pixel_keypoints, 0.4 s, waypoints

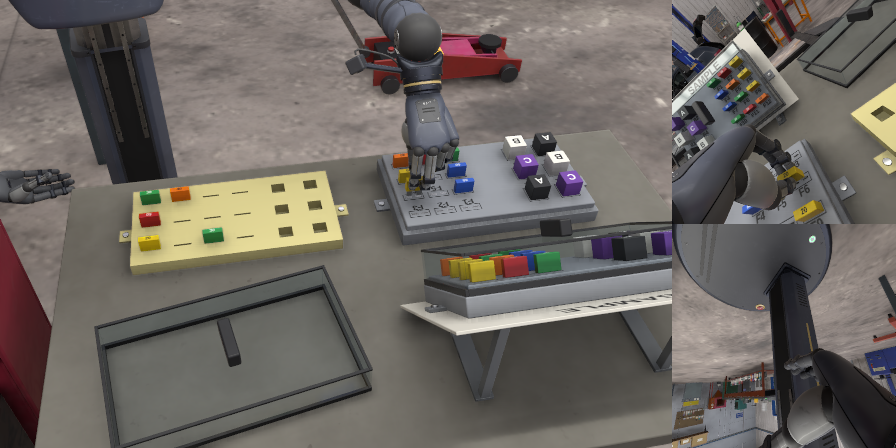R -604 -91 1485, 95 -31 3, 1 14 99, 96, tips 15 -12 123, 21 106 124, 4 106 125, -13 107 122, -28 104 102. L 131 -74 1110, 0 74 68, -18 -66 73, 4, tips 15 -38 124, 24 -57 125, 7 -57 125, -10 -43 56, -22 -42 51. Base. Camera 1666, 0 -71 -70

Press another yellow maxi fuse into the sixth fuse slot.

R171461500 L586347505577432504580444507t503478491i498512496m498510495r500500500l500500500 B500500500
